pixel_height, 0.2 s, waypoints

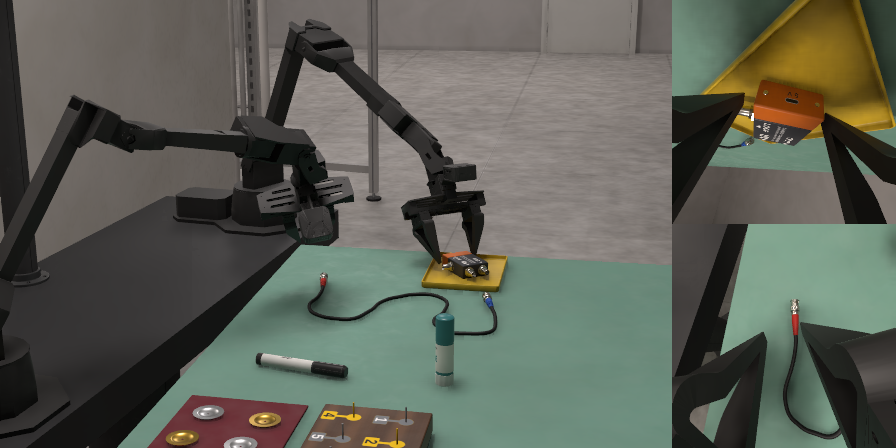R -52 530 1764, 4 85 52, 97 -15 16, 30. L 202 599 1873, 21 84 -50, 92 -1 39, 66. Camera 628, 0 28 96, 100 2 0

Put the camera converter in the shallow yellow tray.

R309235099500500500499 L456232066499500499499
